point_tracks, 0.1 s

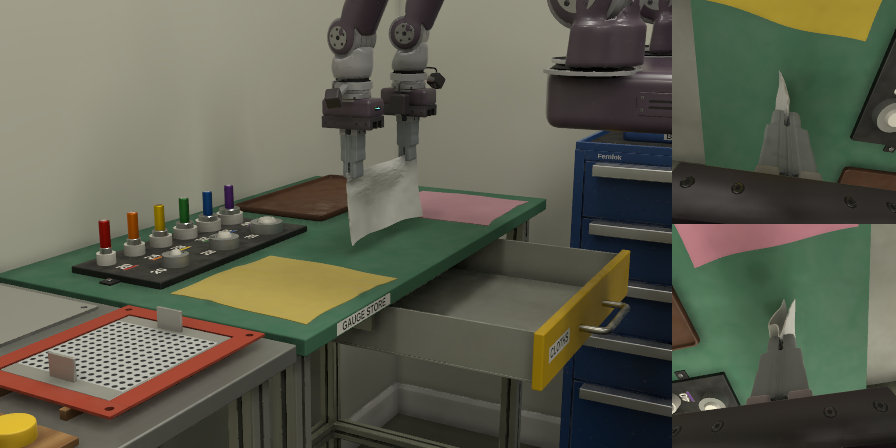R 135 -133 1720, 0 97 23, 85 12 -52, 2. L 30 -92 1556, 2 97 23, -85 -11 52, 3. Base. Camera 1262, -1 -97 -23
0: (407.4, 88.6, 1.692)
1: (401.3, 152.1, 1.725)
2: (411.8, 153.0, 1.714)
10: (351.5, 98.6, 1.528)
11: (346.6, 168.6, 1.562)
12: (358.2, 169.7, 1.550)
base: (0.000, 0.000, 0.000)

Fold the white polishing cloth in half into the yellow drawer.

0: (407.2, 88.8, 1.692)
1: (401.7, 152.3, 1.725)
2: (411.1, 153.1, 1.715)
10: (351.5, 98.9, 1.528)
11: (346.2, 168.8, 1.562)
12: (358.6, 170.0, 1.549)
